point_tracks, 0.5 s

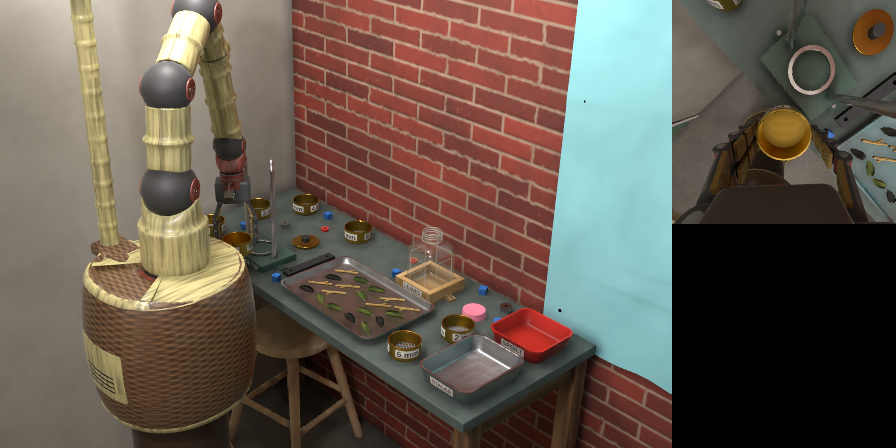R -270 41 2557, 2 89 45, 100 -3 1, 79. Base. Camera 2046, 0 -89 -45
0: (232.8, 198.3, 2.503)
1: (217.8, 238.7, 2.556)
2: (254.1, 237.5, 2.558)
base: (0.000, 0.000, 0.000)

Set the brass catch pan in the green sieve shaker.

0: (220.0, 199.8, 2.526)
1: (206.8, 239.4, 2.580)
2: (238.8, 238.7, 2.582)
